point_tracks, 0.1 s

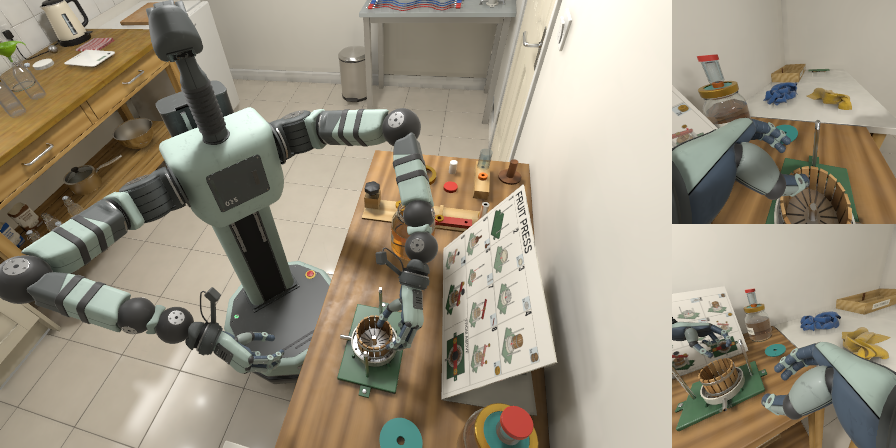R -130 256 794, 78 3 63, 47 63 -62, 30, tips 12 18 104, 20 61 106, 5 61 105, -8 34 55. L 110 237 822, -57 72 39, -35 -65 68, 43, tips 13 -12 104, 20 -69 105, 5 -67 105, -8 -33 55. Base. Camera 894, -10 -67 -74
0: (216.9, 356.5, 0.718)
1: (268.5, 336.2, 0.809)
2: (277.4, 355.9, 0.778)
3: (0.012, 0.018, 0.104)
4: (0.020, 0.061, 0.106)
5: (0.005, 0.061, 0.105)
6: (-0.008, 0.034, 0.055)
10: (422.4, 297.0, 0.774)
11: (379.5, 320.8, 0.843)
12: (392.2, 345.3, 0.800)
13: (0.013, -0.012, 0.104)
14: (0.020, -0.069, 0.105)
15: (0.005, -0.067, 0.105)
16: (-0.008, -0.033, 0.055)
base: (0.000, 0.000, 0.000)

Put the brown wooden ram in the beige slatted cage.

0: (216.6, 356.0, 0.719)
1: (268.3, 335.7, 0.809)
2: (277.1, 355.5, 0.778)
3: (0.012, 0.018, 0.105)
5: (0.005, 0.060, 0.105)
6: (-0.009, 0.033, 0.055)
10: (430.4, 273.6, 0.771)
11: (386.5, 300.1, 0.840)
12: (403.5, 325.6, 0.795)
13: (0.013, -0.009, 0.104)
14: (0.020, -0.071, 0.105)
15: (0.006, -0.070, 0.105)
